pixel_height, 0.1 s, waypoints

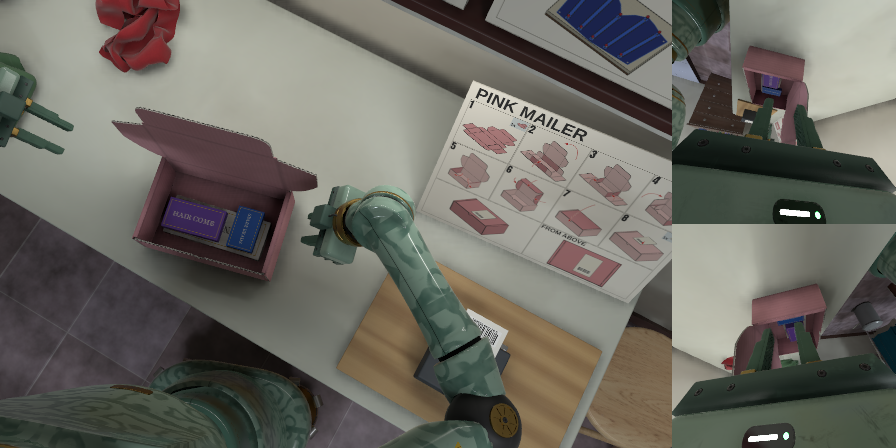R -52 982 238, -51 85 14, -27 0 -96, 30. L -459 921 378, 62 77 -18, 28 0 96, 31. Base. Camera 1135, -1 97 24, 100 1 0

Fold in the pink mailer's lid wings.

R329212180505500518500 L069126214497500488500
